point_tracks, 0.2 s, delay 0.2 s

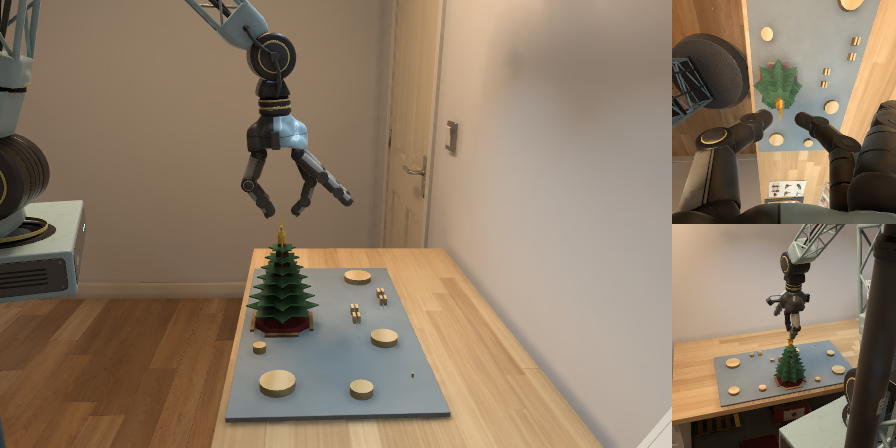R -103 -36 1042, 5 95 31, 100 -6 4, 29, tips 0 -27 176, 30 122 159, 0 25 178, -30 124 158. Camera 529, 3 -96 -29
0: (276.9, 143.3, 1.005)
1: (269.2, 205.4, 1.041)
2: (294.6, 203.8, 1.043)
3: (0.000, -0.027, 0.176)
4: (0.030, 0.122, 0.159)
5: (0.000, 0.025, 0.178)
6: (-0.030, 0.124, 0.158)

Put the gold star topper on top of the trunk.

0: (289.4, 115.9, 0.997)
1: (281.1, 179.5, 1.033)
2: (306.6, 178.0, 1.035)
4: (0.030, 0.125, 0.157)
6: (-0.030, 0.125, 0.157)
